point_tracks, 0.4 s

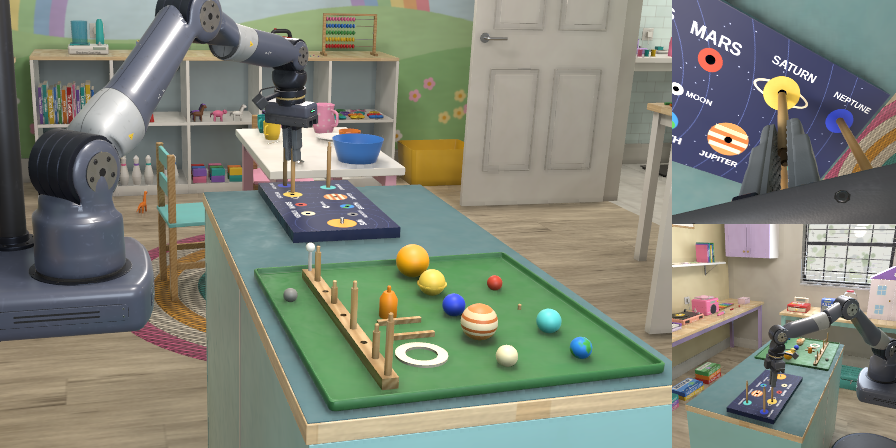R -96 -154 1922, 2 93 37, -86 -17 49, 9. Base. Camera 523, 3 -96 -29
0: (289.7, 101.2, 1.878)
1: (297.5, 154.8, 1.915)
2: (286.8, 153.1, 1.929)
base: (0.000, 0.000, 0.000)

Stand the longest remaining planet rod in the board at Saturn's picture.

0: (289.4, 105.0, 1.880)
1: (295.5, 158.2, 1.919)
2: (288.0, 157.0, 1.929)
